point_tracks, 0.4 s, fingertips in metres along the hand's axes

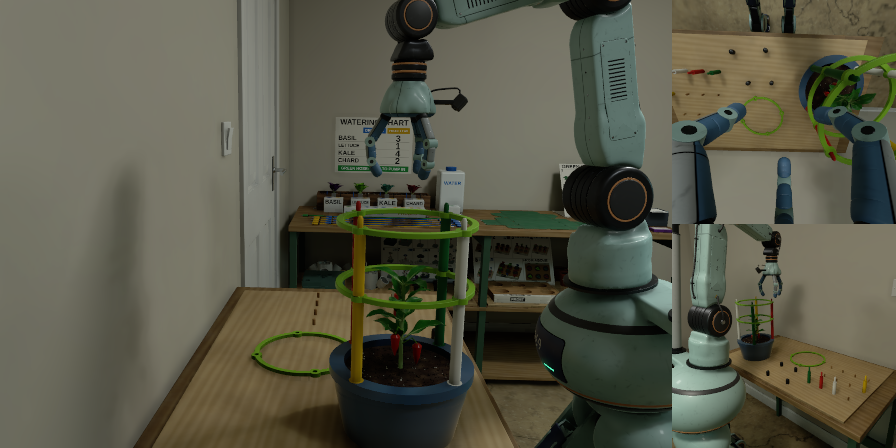R 123 -97 998, -1 98 18, -49 16 -86, 85, tips 0 -56 147, 40 23 147, -43 25 147. Base. Camera 1257, 2 -98 -19
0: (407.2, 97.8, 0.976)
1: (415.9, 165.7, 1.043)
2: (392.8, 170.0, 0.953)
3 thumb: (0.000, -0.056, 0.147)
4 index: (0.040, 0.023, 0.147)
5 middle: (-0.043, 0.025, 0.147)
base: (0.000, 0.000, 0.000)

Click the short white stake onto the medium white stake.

0: (404.5, 118.1, 1.079)
1: (408.7, 179.3, 1.133)
2: (395.5, 183.0, 1.071)
3 thumb: (0.000, -0.040, 0.147)
4 index: (0.023, 0.013, 0.147)
5 middle: (-0.026, 0.015, 0.147)
